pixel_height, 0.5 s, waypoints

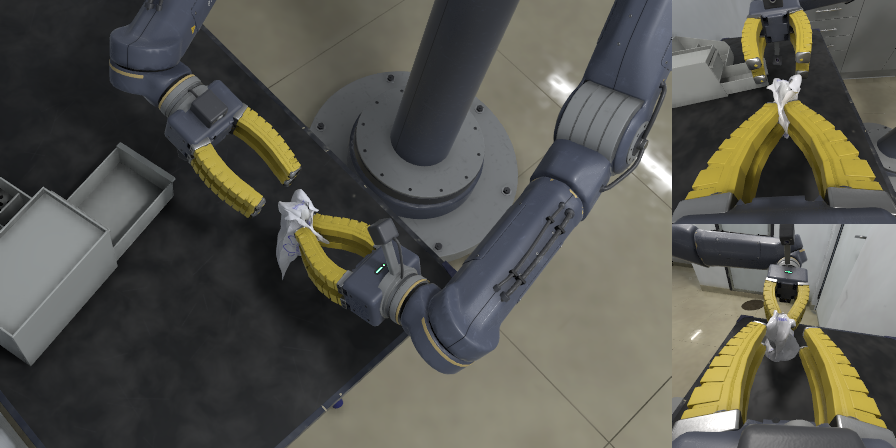R 41 975 533, 73 21 -65, -67 0 -75, 46. L 89 1006 490, -69 34 64, 68 0 73, 0. Camera 1115, 11 89 45, 99 -12 0

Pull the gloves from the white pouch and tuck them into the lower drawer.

R300184167523513559479 L307233109500500500501
